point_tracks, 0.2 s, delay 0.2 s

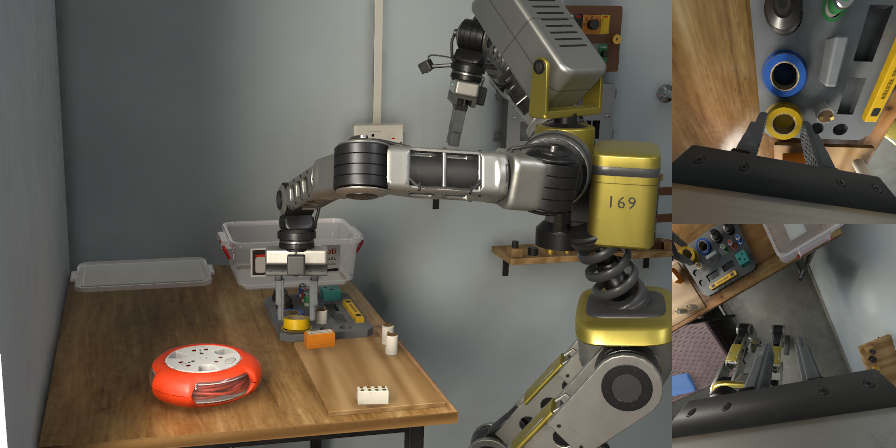R 238 -173 1953, -18 96 22, 2 -22 98, 30. L -71 162 1750, 0 99 13, 100 0 1, 46. Base. Camera 594, 1 -97 -23
0: (464.6, 79.3, 1.926)
1: (453.6, 139.6, 1.928)
2: (451.2, 136.3, 1.977)
10: (295.8, 247.1, 1.735)
11: (314.1, 312.3, 1.750)
12: (277.6, 312.2, 1.750)
base: (0.000, 0.000, 0.000)

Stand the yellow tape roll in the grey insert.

0: (464.6, 79.3, 1.926)
1: (453.5, 139.6, 1.928)
2: (451.2, 136.3, 1.977)
10: (295.8, 253.6, 1.721)
11: (314.0, 317.5, 1.748)
12: (278.2, 317.4, 1.748)
